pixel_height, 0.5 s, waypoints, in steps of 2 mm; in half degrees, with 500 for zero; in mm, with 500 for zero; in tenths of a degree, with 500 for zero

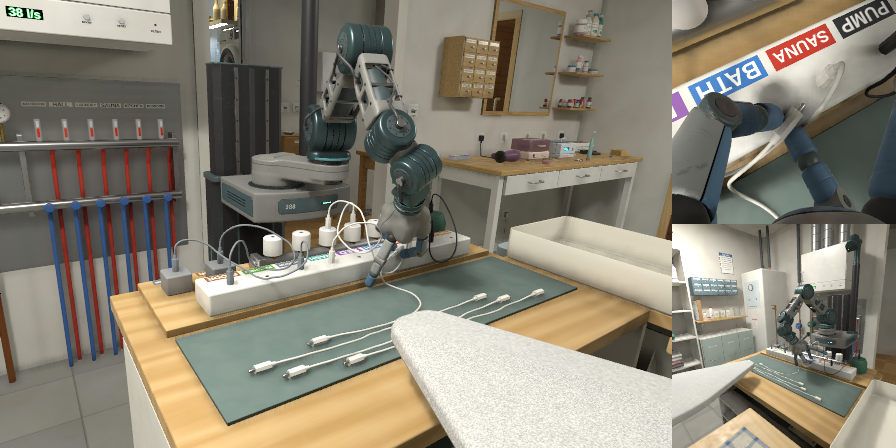R 155 329 955, 3 79 61, 80 35 -49, 9, tips 0 -14 156, 111 0 148, 0 14 157, -112 0 148. Base. Camera 1180, 1 28 96, 100 -4 0

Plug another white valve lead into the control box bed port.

R399244430500500499491t500502499m500496498r500500500 B500500500
